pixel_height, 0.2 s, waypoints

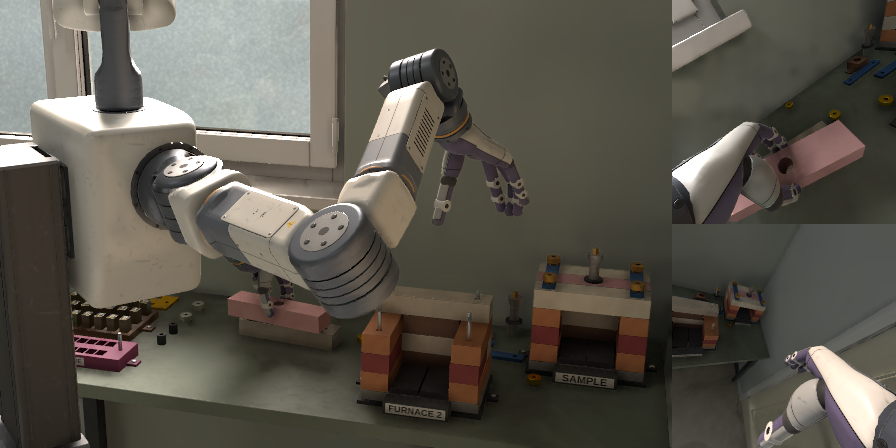R 194 405 1356, 0 100 0, 85 0 53, 96, tips 15 -12 123, 21 106 124, 4 106 125, -13 107 122, -28 104 102. L -120 802 1979, 21 97 -11, -47 0 -89, 48, tips 15 -16 124, 23 -78 125, 6 -78 125, -10 -40 59, -21 -40 54. Base. Camera 896, 0 30 95, 100 0 0

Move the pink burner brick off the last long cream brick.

R471210491t500500500 L264319083500516500485t504459486i498522495m499523493r500499498l500499498 B500500500
